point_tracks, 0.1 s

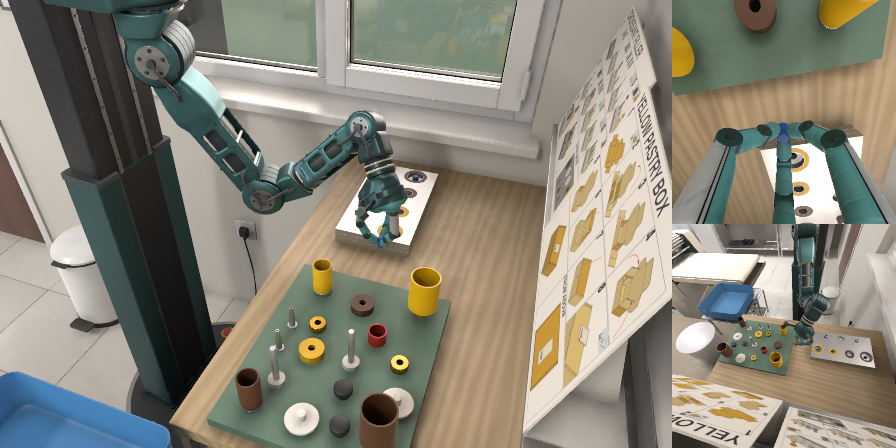R 96 29 1130, 1 80 61, -49 -53 70, 10, tips 0 -14 152, 11 6 152, -12 7 152. Base. Camera 810, -1 -79 -61
0: (382.2, 190.1, 1.058)
1: (383.5, 240.2, 1.120)
2: (375.8, 232.6, 1.141)
3: (0.000, -0.014, 0.152)
4: (0.011, 0.006, 0.152)
5: (-0.012, 0.007, 0.152)
base: (0.000, 0.000, 0.000)

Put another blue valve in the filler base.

0: (388.8, 178.2, 1.098)
1: (388.4, 225.7, 1.165)
2: (383.4, 221.0, 1.179)
3: (0.000, -0.002, 0.146)
4: (-0.005, -0.003, 0.142)
5: (0.004, -0.002, 0.142)
